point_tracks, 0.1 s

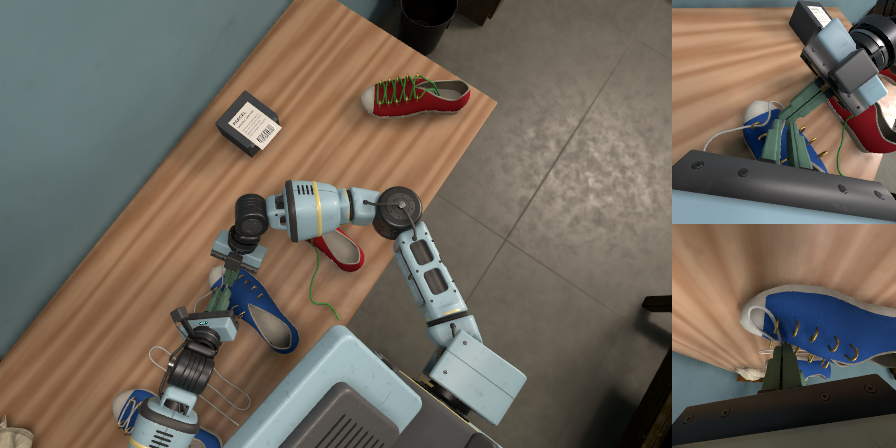R -252 132 1083, -36 72 59, 92 40 7, 1. L -261 162 1052, 10 -60 79, 97 -12 -21, 9. Base. Camera 1175, 1 -19 -98
0: (240.6, 243.6, 1.012)
1: (224.5, 277.0, 1.083)
2: (232.7, 280.4, 1.084)
10: (204.9, 334.8, 0.957)
11: (227.5, 292.9, 1.049)
12: (215.8, 294.0, 1.055)
base: (0.000, 0.000, 0.000)

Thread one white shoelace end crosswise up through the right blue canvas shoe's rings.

0: (240.6, 243.5, 1.012)
1: (224.7, 277.1, 1.083)
2: (232.5, 280.4, 1.084)
10: (204.7, 335.4, 0.955)
11: (229.1, 293.1, 1.047)
12: (214.0, 294.6, 1.055)
